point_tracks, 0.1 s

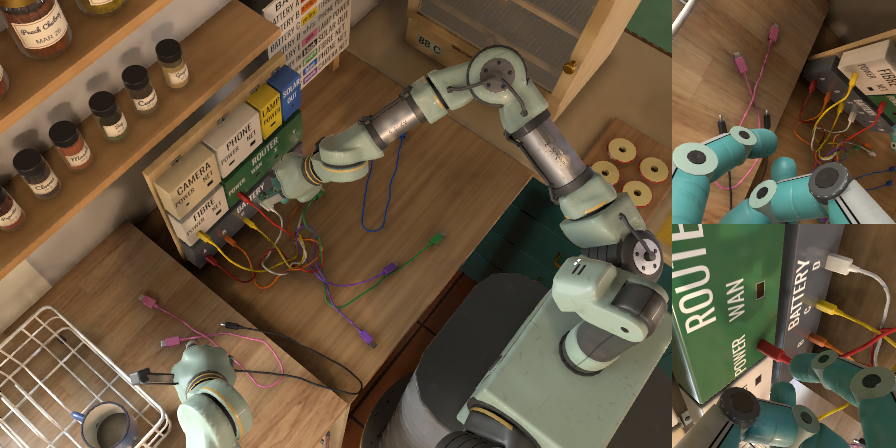R -134 -67 1300, -63 20 75, 36 93 5, 21, tips 0 28 100, 12 7 146, -12 6 147. L -223 203 1050, -30 -18 94, -32 -91 -27, 20, tips 0 -28 100, 12 -7 146, -11 -7 146. Base. Camera 1333, 2 -45 -89
0: (302.9, 173.6, 1.210)
1: (263.3, 179.5, 1.299)
2: (270.8, 198.9, 1.301)
3: (0.000, 0.028, 0.100)
4: (0.012, 0.007, 0.146)
5: (-0.012, 0.006, 0.147)
10: (203.9, 380.2, 0.938)
11: (190.8, 339.3, 1.045)
12: (200.3, 360.8, 1.056)
13: (0.000, -0.028, 0.100)
14: (0.012, -0.007, 0.146)
15: (-0.011, -0.007, 0.146)
base: (0.000, 0.000, 0.000)

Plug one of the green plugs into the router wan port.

0: (312.7, 174.7, 1.200)
1: (279.5, 174.8, 1.300)
2: (284.3, 194.8, 1.301)
3: (0.000, 0.028, 0.099)
5: (-0.011, 0.006, 0.146)
10: (203.7, 380.4, 0.938)
11: (190.6, 339.4, 1.045)
12: (200.2, 361.1, 1.056)
13: (0.000, -0.027, 0.100)
14: (0.012, -0.008, 0.146)
